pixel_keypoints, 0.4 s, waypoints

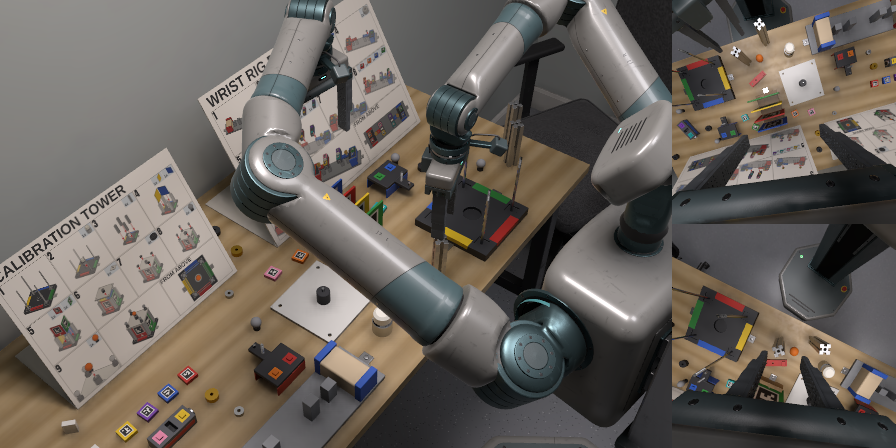R 203 -8 1523, 4 70 72, -36 68 -64, 60. L -36 -158 1506, 3 70 71, -73 50 -46, 128. Base. Camera 1275, -3 -70 -71

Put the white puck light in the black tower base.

R547534483548575486545624482 L477295500450400500509347500 B500500500
